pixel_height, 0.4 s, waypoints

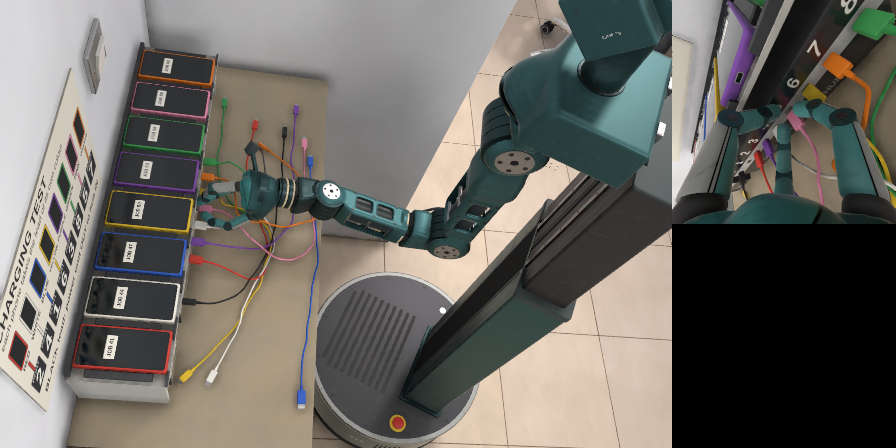R -72 1154 651, -88 47 -2, 47 88 1, 20, tips 0 -13 151, 18 11 152, -18 10 152. Base. Camera 1228, 15 87 47, 99 -17 0

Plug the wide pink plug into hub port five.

R212204075500500495501t500496502i498500500m503499500 B500500500
